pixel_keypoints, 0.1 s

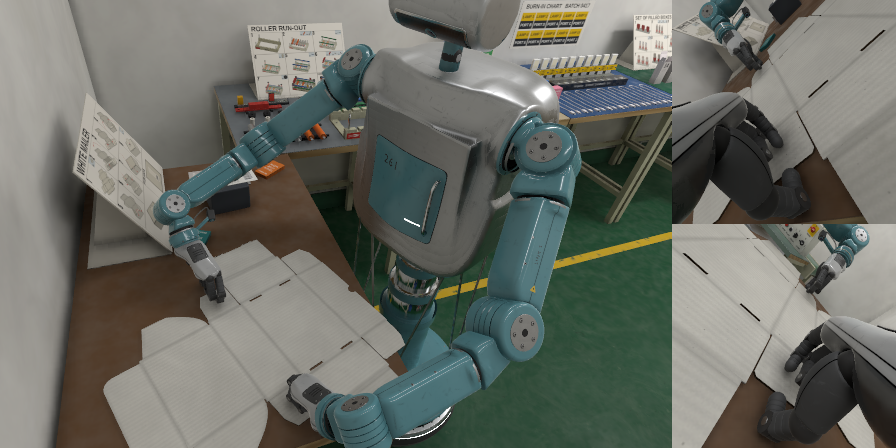R -280 167 998, 3 86 51, 62 38 -68, 17, tips 17 25 106, 17 70 108, 6 44 74. L -54 344 798, -18 69 70, 65 62 -44, 17, tips 17 -25 106, 17 -70 107, 6 -43 74. Base. Camera 766, 7 -78 -62

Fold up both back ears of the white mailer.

R369546498375602500383617495t500499501i500500500m500500501 L477735506475790505460761507t500501501i500501501m500500501 B500500500
